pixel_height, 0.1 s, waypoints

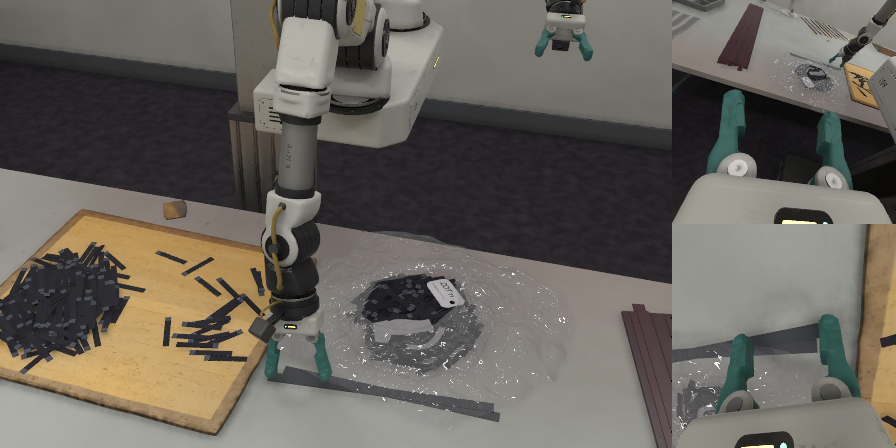R -55 808 772, 4 94 -33, -98 10 19, 64. L 426 576 1361, -20 23 -95, -98 -1 20, 72. Camera 838, 0 58 81, 100 0 0

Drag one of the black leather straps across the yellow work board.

R297371024500500500500 L563050261500500500500
